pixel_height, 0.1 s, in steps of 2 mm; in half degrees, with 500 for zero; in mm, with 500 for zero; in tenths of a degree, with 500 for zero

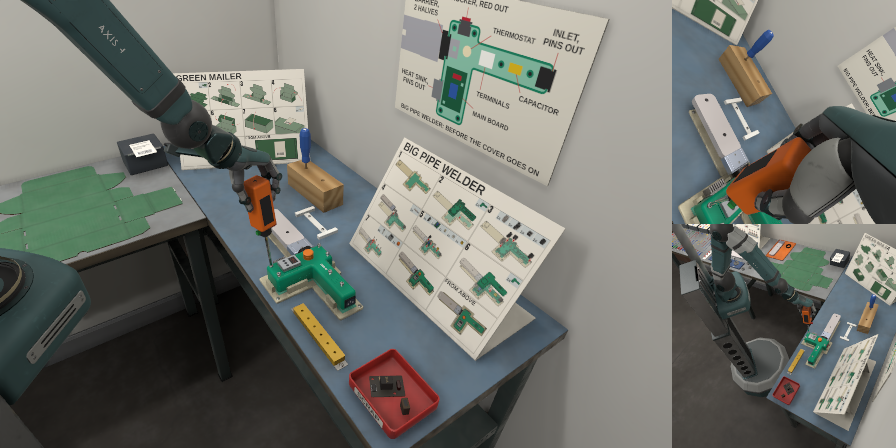R -147 490 724, 14 99 -4, 58 -5 81, 36, tips 16 19 124, 21 70 125, 4 69 125. Base. Camera 1520, 1 61 80, 100 -1 0

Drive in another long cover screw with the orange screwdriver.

R259197518500500499485t515538486i499481494m500485493 B500500500
